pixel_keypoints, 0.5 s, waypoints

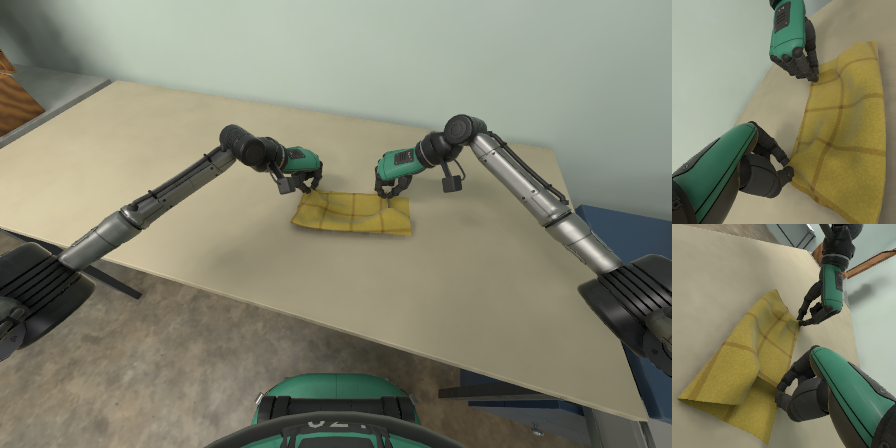R 126 -72 611, 1 48 88, -99 -13 9, 0, tips 13 40 123, 17 54 124, 7 45 62, -10 43 56, -22 42 51. L -66 -89 620, 1 47 88, -79 55 -28, 0, tips 16 -41 123, 17 -53 124, 7 -45 63, -10 -42 56, -22 -41 51. Base. Head 0 45. Camera 1253, 0 -58 -81

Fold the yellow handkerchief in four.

R559404511554457506546455507t502508497i501493497m500499501r500500500l501499501 L467394500t501485494i503514493m500500500r500501500l500500500 B500500500
